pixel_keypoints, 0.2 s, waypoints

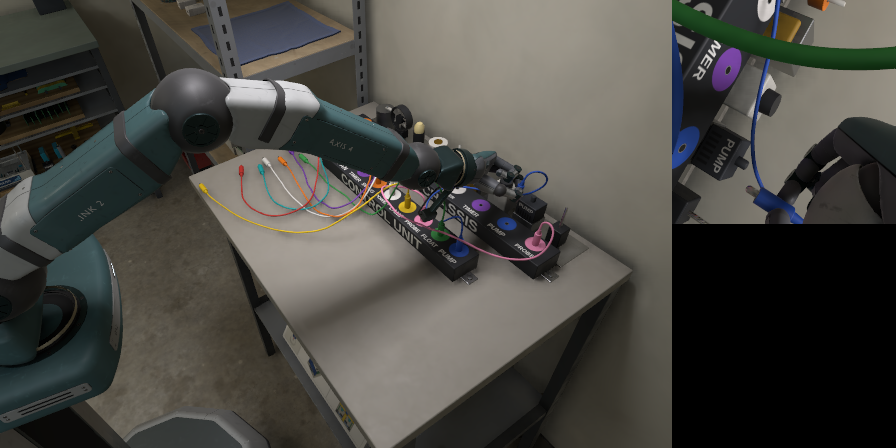R 343 -63 846, 90 44 1, 30 -62 73, 1, tips 19 35 106, 19 56 108, 7 46 62. Base. Camera 1537, -8 -72 -69

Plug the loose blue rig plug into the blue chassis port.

R625424525683470528683462523t501509495i502492496m500500500 B500500500
